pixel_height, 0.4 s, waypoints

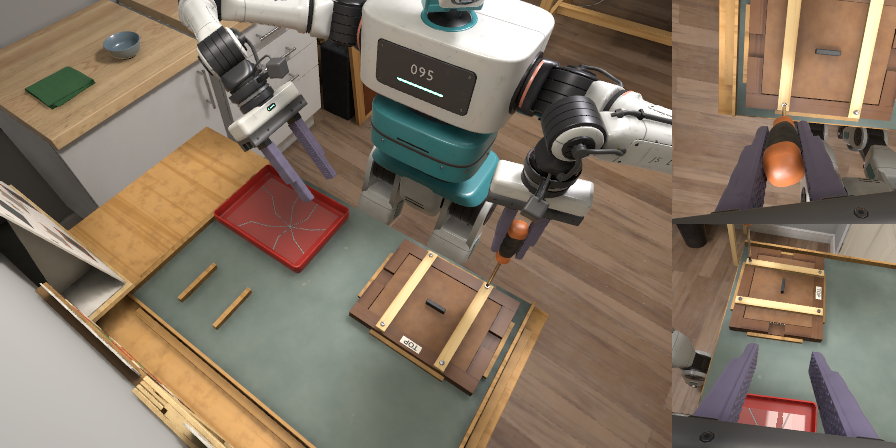R -47 570 508, 54 74 -40, -59 0 -80, 54. L 278 615 398, 0 100 0, -93 0 38, 29. Base. Camera 798, -2 81 59, 100 2 0

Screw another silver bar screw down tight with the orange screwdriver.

R316182228 L508247180501554500471 B500500500
